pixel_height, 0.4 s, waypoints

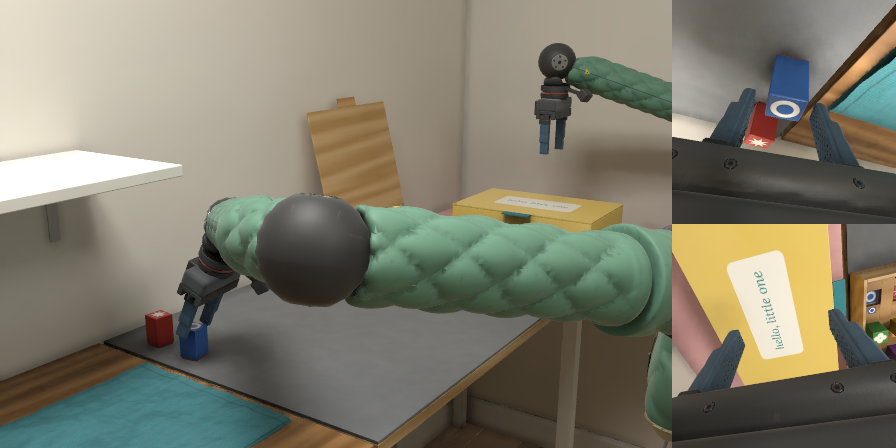R 533 301 1910, 0 100 0, -60 0 -80, 84. L -252 501 1260, -37 91 20, -47 0 -88, 55. Base. Camera 564, 0 25 97, 100 1 0

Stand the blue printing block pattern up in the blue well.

R551146263 L193330048500500500500 B500500500
